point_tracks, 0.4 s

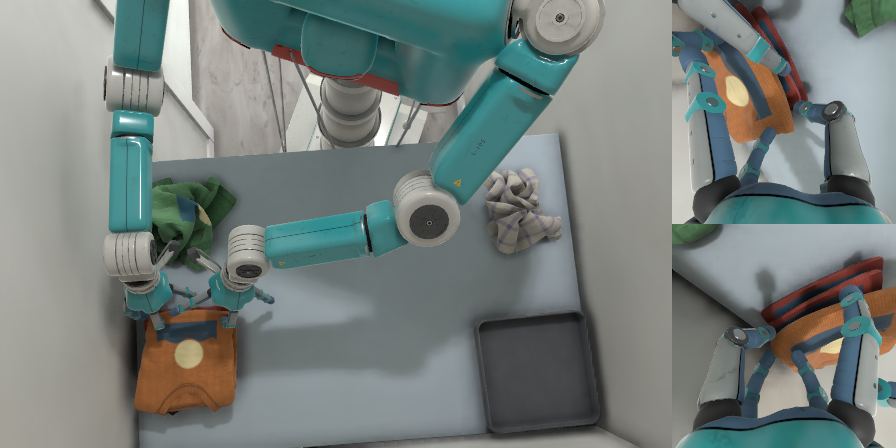R -342 167 1041, -7 56 83, 35 79 -50, 30, tips 0 -22 123, 76 0 122, 0 22 123, -24 0 123. L -217 161 1040, -36 54 76, -28 -84 46, 33, tips 0 24 123, 91 0 113, 0 -23 123, -95 0 110. Base. Camera 1932, 0 -13 -99
0: (142.7, 280.6, 0.942)
1: (154.2, 298.8, 1.054)
2: (159.0, 321.4, 1.029)
3: (0.000, -0.022, 0.123)
4: (0.076, 0.000, 0.122)
5: (0.000, 0.022, 0.123)
6: (-0.024, 0.000, 0.123)
10: (235.3, 278.1, 0.949)
11: (218.9, 294.5, 1.053)
12: (224.0, 319.9, 1.028)
13: (0.000, 0.024, 0.123)
14: (0.091, 0.000, 0.113)
15: (0.000, -0.023, 0.123)
16: (-0.095, 0.000, 0.110)
base: (0.000, 0.000, 0.000)

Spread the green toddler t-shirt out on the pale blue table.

0: (141.7, 277.5, 0.938)
1: (153.7, 293.6, 1.052)
2: (158.9, 316.5, 1.029)
4: (0.075, 0.000, 0.122)
5: (0.000, 0.021, 0.124)
6: (-0.024, 0.000, 0.124)
10: (234.6, 274.3, 0.945)
11: (219.0, 288.5, 1.051)
12: (224.6, 314.7, 1.028)
14: (0.094, 0.000, 0.111)
15: (0.000, -0.024, 0.123)
16: (-0.096, 0.000, 0.109)
